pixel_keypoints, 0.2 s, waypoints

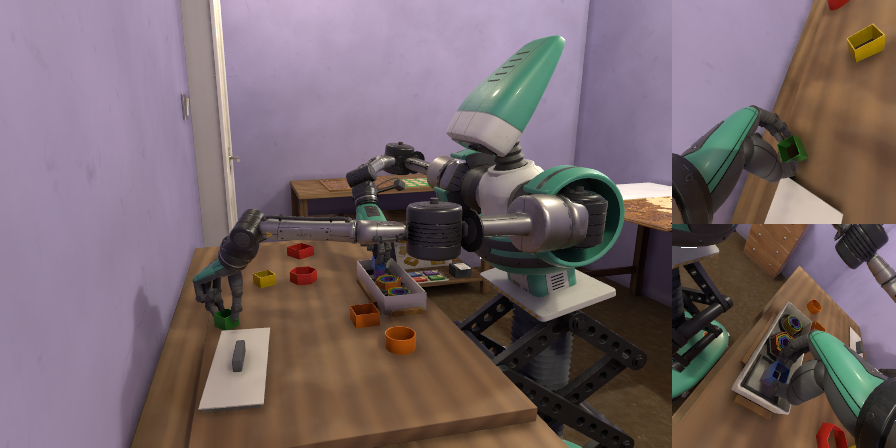R 110 86 1190, 3 97 24, 22 23 -95, 25, tips 14 24 124, 24 64 126, 6 64 125, -10 42 56, -22 42 51. L -229 180 967, 2 97 25, 80 14 -58, 37, tips 15 -19 125, 24 -70 125, 6 -71 126, -10 -41 66, -21 -39 59. Base. Camera 1282, -3 -97 -24

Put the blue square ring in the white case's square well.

R542485501540551495544556507t501511497i500495498m500494498r500499501l500500500 L385550501395635507383628496t500494500i500502500m500503499l500500500 B500500500
